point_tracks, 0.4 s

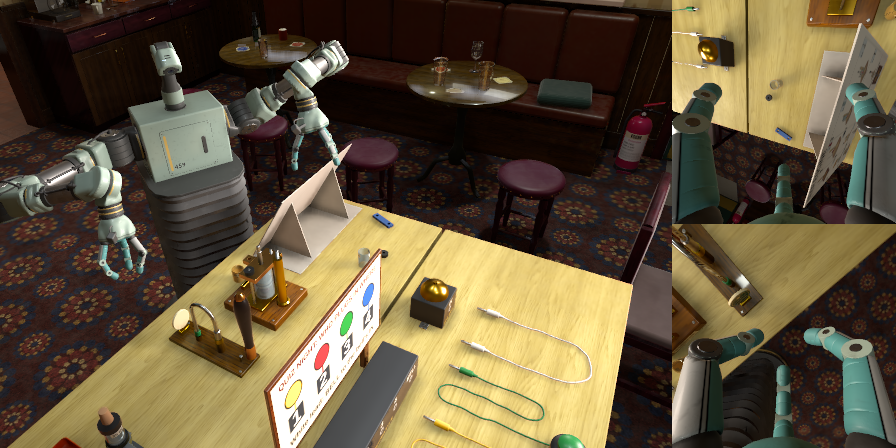R -558 121 1346, 14 94 30, -97 6 25, 53, tips 0 -34 146, 30 17 147, -30 17 146. L -42 -192 1484, 24 90 35, -97 25 4, 142, tips 0 82 147, 71 -41 147, -71 -41 147. Base. Camera 1085, -3 -81 -59
0: (114.3, 226.0, 1.310)
1: (138.2, 267.7, 1.337)
2: (114.6, 268.7, 1.356)
3: (0.000, -0.034, 0.146)
4: (0.030, 0.017, 0.147)
5: (-0.030, 0.017, 0.146)
10: (309.9, 118.2, 1.442)
11: (294.0, 164.9, 1.487)
12: (347.2, 151.1, 1.481)
13: (0.000, 0.082, 0.147)
14: (0.071, -0.041, 0.147)
15: (-0.071, -0.041, 0.147)
base: (0.000, 0.000, 0.000)

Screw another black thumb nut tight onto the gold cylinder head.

0: (114.2, 225.9, 1.310)
1: (138.2, 267.6, 1.337)
2: (114.4, 268.7, 1.356)
10: (320.2, 134.0, 1.467)
11: (308.7, 178.3, 1.516)
12: (353.8, 166.5, 1.502)
13: (0.000, 0.067, 0.147)
14: (0.058, -0.034, 0.147)
15: (-0.058, -0.034, 0.147)
